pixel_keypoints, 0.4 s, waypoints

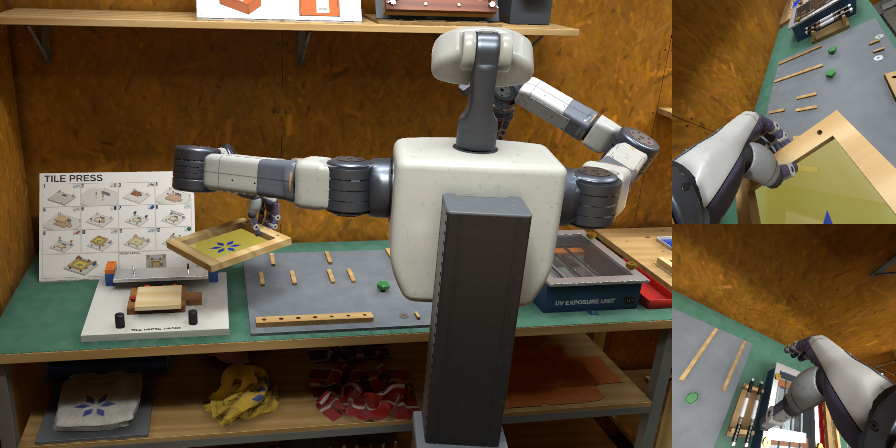R 394 -195 1849, -4 93 36, 4 -36 93, 96, tips 15 -12 123, 21 106 124, 4 106 125, -13 107 122, -28 104 102. L -191 15 1890, 0 96 29, -78 18 -59, 22, tips 16 -26 125, 21 -64 125, 5 -63 125, -13 -63 121, -28 -61 109. Base. Camera 869, 4 -93 -36

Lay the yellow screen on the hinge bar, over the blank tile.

R654319500 L378439487377507487383503487t500471490i499513495m500508497r500503499l500500500 B500500500
